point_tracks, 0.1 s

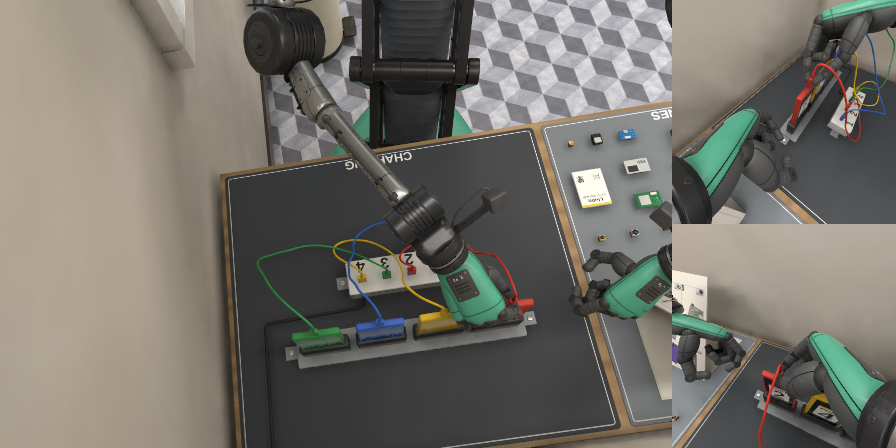R 259 114 825, 64 20 75, 20 89 -41, 0, tips 17 39 124, 16 55 125, 7 45 63, -10 43 56, -22 42 51. L 383 85 878, -35 -11 93, 47 -88 7, 13, tips 18 -27 107, 17 -67 108, 6 -44 74, -10 -40 66, -22 -39 59. Base. Camera 1021, -10 -35 -93
0: (472.7, 291.2, 0.735)
1: (507.1, 293.4, 0.829)
2: (511.5, 306.2, 0.821)
3: (0.017, 0.039, 0.124)
4: (0.016, 0.055, 0.125)
5: (0.007, 0.045, 0.063)
6: (-0.010, 0.043, 0.056)
7: (-0.022, 0.042, 0.051)
10: (642.9, 294.4, 0.766)
11: (581.8, 267.7, 0.879)
12: (572.6, 286.1, 0.876)
13: (0.018, -0.027, 0.107)
14: (0.017, -0.067, 0.108)
15: (0.006, -0.044, 0.074)
16: (-0.010, -0.040, 0.066)
17: (-0.022, -0.039, 0.059)
base: (0.000, 0.000, 0.000)

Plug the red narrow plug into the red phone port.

0: (471.5, 293.8, 0.749)
1: (503.3, 295.3, 0.844)
2: (507.2, 308.0, 0.837)
3: (0.018, 0.062, 0.114)
4: (0.021, 0.032, 0.114)
7: (-0.021, 0.042, 0.051)
10: (643.0, 295.8, 0.767)
11: (581.9, 268.8, 0.879)
12: (572.7, 287.1, 0.877)
14: (0.018, -0.066, 0.108)
17: (-0.021, -0.038, 0.059)
